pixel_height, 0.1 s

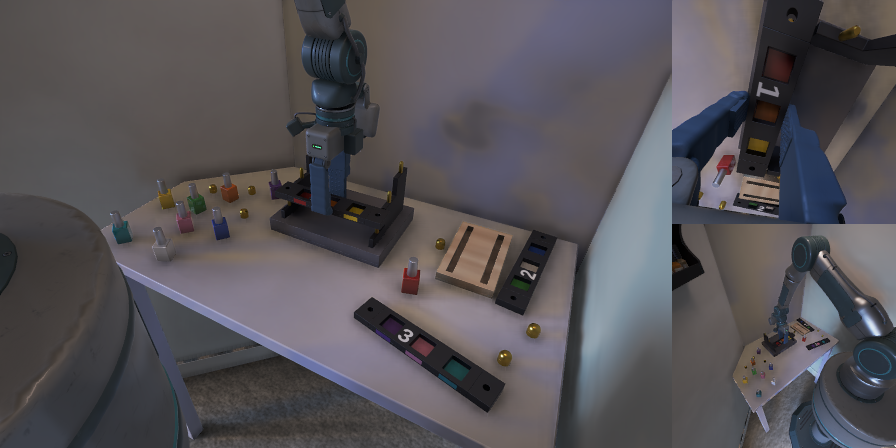R -3 392 626, 0 100 1, 49 -1 87, 42. Camera 475, -1 59 81, 100 1 0

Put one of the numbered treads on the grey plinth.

R336198077499500500490
